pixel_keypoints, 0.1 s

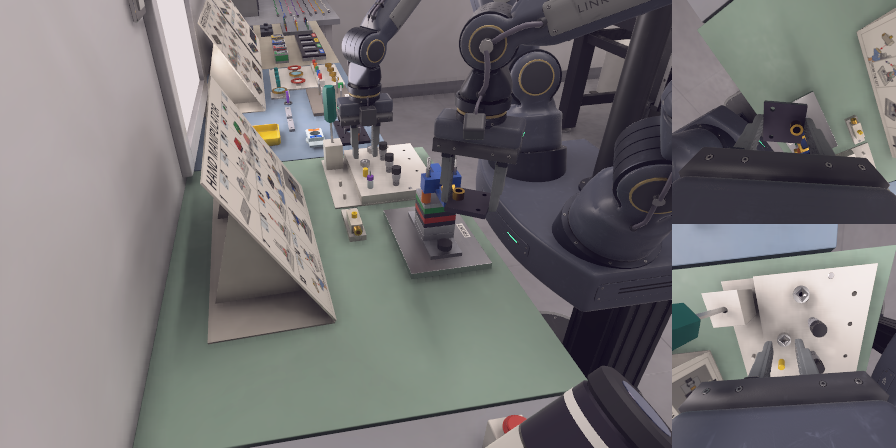R 64 -161 1088, 4 83 56, 99 -12 10, 31. L 194 -39 714, 4 83 56, -90 -21 37, 57. Base. Camera 1323, -4 -83 -56

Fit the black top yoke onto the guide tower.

L633290528606399534644420517 B500500500
